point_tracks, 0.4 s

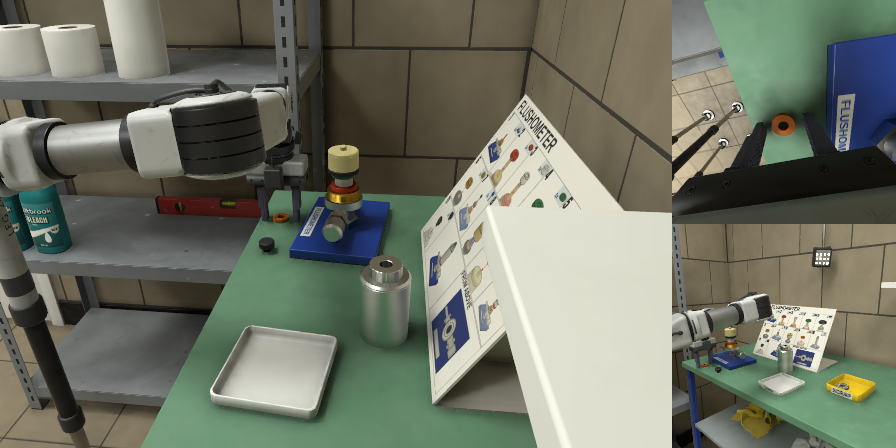R -109 -19 1020, 2 88 48, 99 4 -10, 52. Base. Camera 477, -1 -88 -47
0: (275.6, 156.6, 0.963)
1: (262.2, 213.0, 1.024)
2: (297.9, 214.3, 1.017)
base: (0.000, 0.000, 0.000)

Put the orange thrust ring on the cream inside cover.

0: (275.5, 156.8, 0.963)
1: (270.1, 213.4, 1.023)
2: (289.9, 214.1, 1.018)
